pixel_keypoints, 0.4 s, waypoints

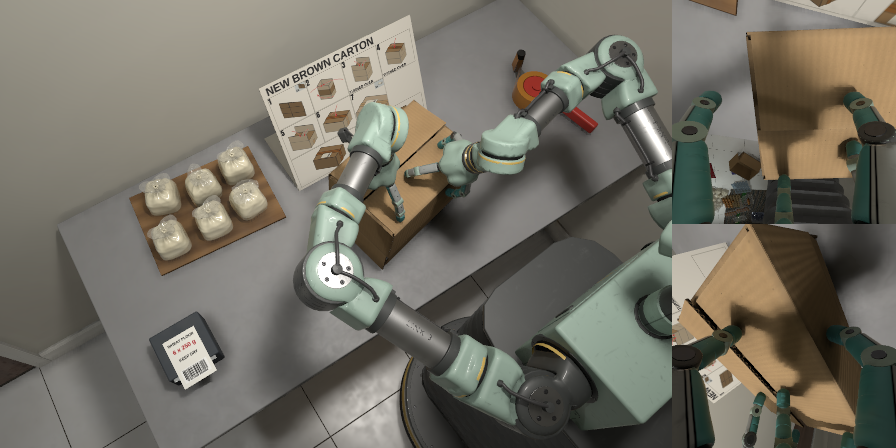R 216 -118 1164, -34 5 94, -31 94 -16, 105, tips 0 -60 146, 52 30 147, -53 30 147. L 77 -70 1125, 0 39 92, 29 -88 38, 142, tips 0 79 147, 71 -41 146, -71 -41 147. Base. Camera 1252, 0 -40 -92

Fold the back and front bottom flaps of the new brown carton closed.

R635398480610378482596446484i497499500m507497501 L536398484542397486523491484t500495501i500500500m500499500 B500500500
